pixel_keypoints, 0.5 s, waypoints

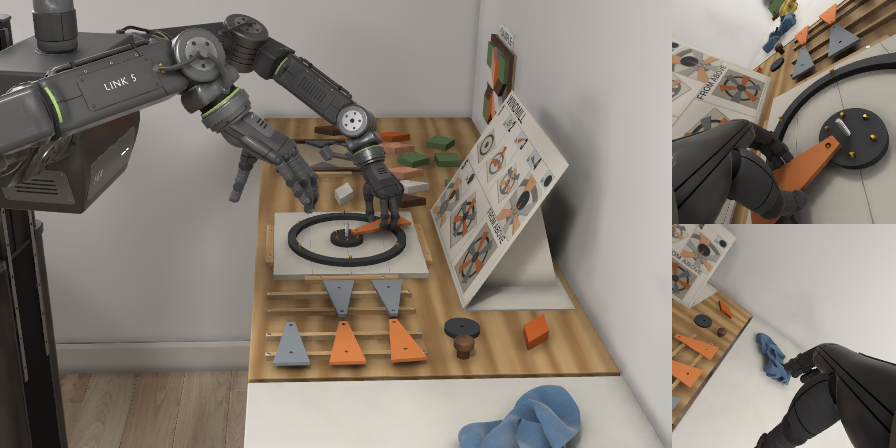R -81 -34 1218, -1 91 41, 99 7 -13, 81, tips 13 -10 103, 18 89 104, 3 90 105, -11 90 102, -24 88 86. L 84 -2 1862, 0 92 39, -55 -33 77, 30, tips 14 -18 105, 20 -59 105, 5 -62 105, -8 -36 47, -18 -35 43. Base. Camera 787, 1 -91 -41

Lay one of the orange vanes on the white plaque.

R435326500t500500500 L543408499536490496547498502t501487497i500507498m500507498r500501501l500500500 B500500500
